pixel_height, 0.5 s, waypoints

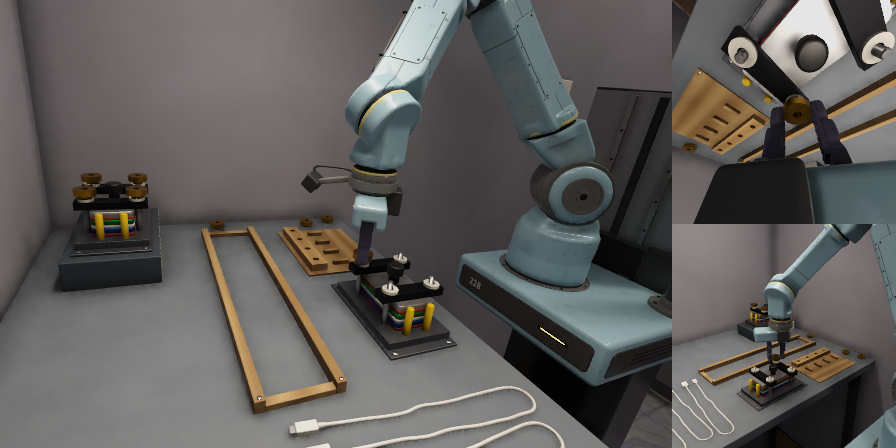R 68 229 538, 0 100 0, -10 0 -100, 27. Camera 318, 4 34 94, 99 -11 0

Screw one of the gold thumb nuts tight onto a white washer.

R371248089501626500492
